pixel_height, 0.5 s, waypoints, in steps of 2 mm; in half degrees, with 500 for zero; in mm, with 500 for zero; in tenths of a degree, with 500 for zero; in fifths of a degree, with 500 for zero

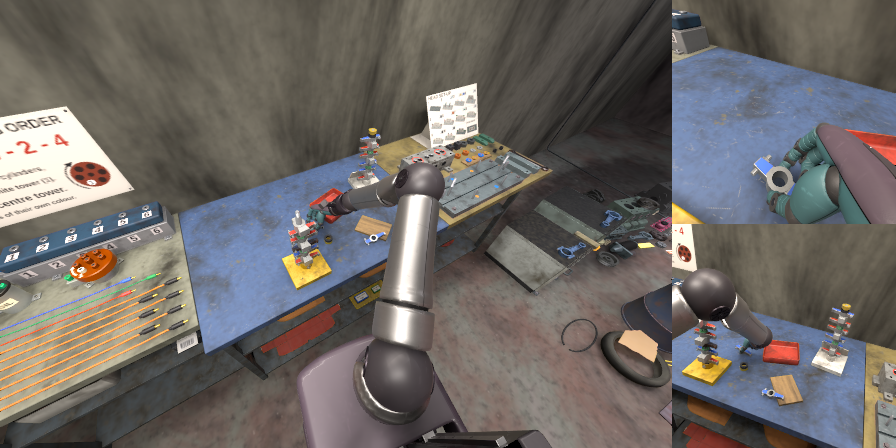R -101 740 642, -41 86 -29, -58 0 81, 12, tips 16 28 124, 15 66 125, 7 45 63, -10 43 56, -22 42 51. Base. Head -19 48. Camera 1638, 0 75 66, 100 0 0

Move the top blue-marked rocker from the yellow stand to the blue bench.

R311231433500502500488t500499500i500499500m500500500r500500500l500500500 E500500
